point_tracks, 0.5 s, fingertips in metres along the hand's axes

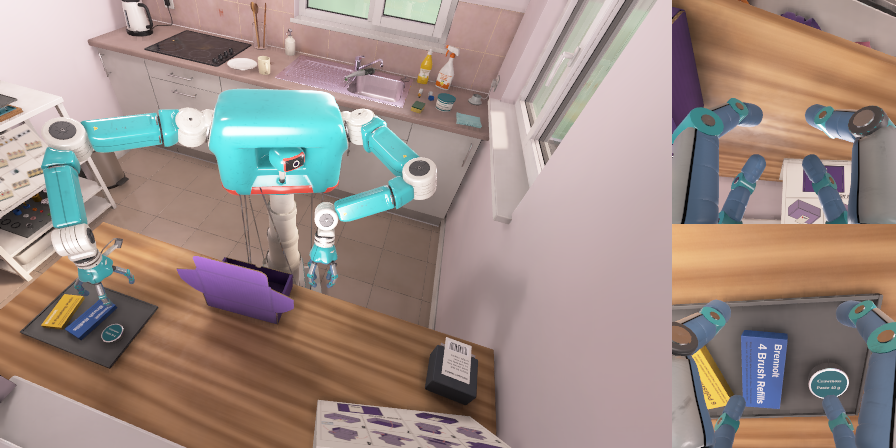R -665 183 958, -11 68 73, 41 70 -59, 102, tips 0 -58 123, 57 0 123, 0 57 123, -57 0 123. L -45 175 1023, -8 93 36, 66 -22 71, 47, tips 0 30 123, 30 0 123, 0 -31 123, -31 0 123. Base. Camera 1840, 10 -69 -72
0: (89.8, 261.3, 0.871)
1: (107.8, 269.3, 0.994)
2: (107.8, 303.0, 0.922)
3 thumb: (0.000, -0.058, 0.123)
4 index: (0.057, 0.000, 0.123)
5 middle: (0.000, 0.057, 0.123)
6 ring: (-0.057, 0.000, 0.123)
10: (323.2, 244.3, 0.979)
11: (328.1, 275.4, 1.047)
12: (313.1, 282.8, 0.999)
13 thumb: (0.000, 0.030, 0.123)
14 index: (0.030, 0.000, 0.123)
15 middle: (0.000, -0.031, 0.123)
16 ring: (-0.031, 0.000, 0.123)
base: (0.000, 0.000, 0.000)

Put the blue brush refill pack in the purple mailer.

0: (71.9, 270.4, 0.863)
1: (94.7, 276.9, 0.989)
2: (88.6, 312.8, 0.912)
4 index: (0.058, 0.000, 0.123)
5 middle: (0.000, 0.058, 0.123)
6 ring: (-0.058, 0.000, 0.123)
10: (323.1, 244.3, 0.979)
11: (328.0, 275.4, 1.047)
12: (313.0, 282.8, 0.999)
13 thumb: (0.000, 0.030, 0.122)
14 index: (0.030, 0.000, 0.122)
15 middle: (0.000, -0.030, 0.122)
base: (0.001, 0.000, -0.001)
